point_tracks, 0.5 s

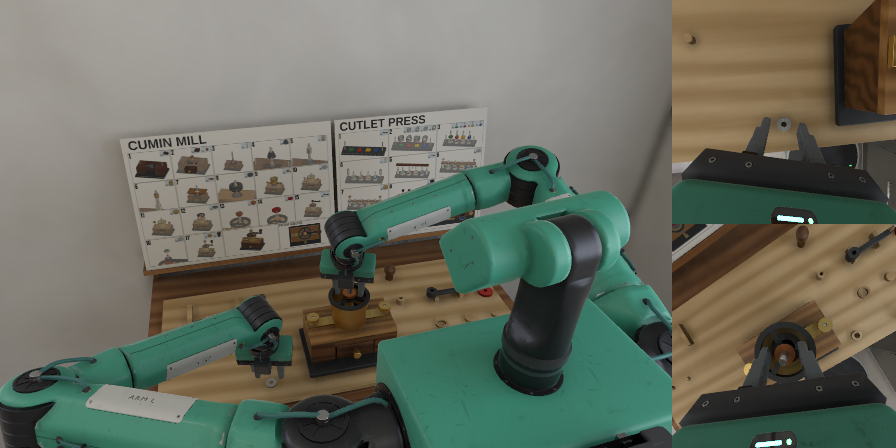R 30 145 1146, 5 60 80, 99 8 -12, 41. L -145 322 1118, 1 67 74, 100 2 -2, 40. Camera 932, 0 -84 -55
0: (346.8, 258.8, 1.050)
1: (334.9, 286.7, 1.150)
2: (361.9, 289.4, 1.142)
10: (262.5, 343.2, 1.030)
11: (282.2, 371.3, 1.118)
12: (254.9, 370.6, 1.119)

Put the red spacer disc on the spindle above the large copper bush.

0: (352.2, 236.3, 1.018)
1: (339.5, 267.0, 1.117)
2: (367.3, 269.7, 1.110)
10: (262.5, 343.3, 1.030)
11: (282.2, 371.4, 1.118)
12: (254.9, 370.6, 1.119)
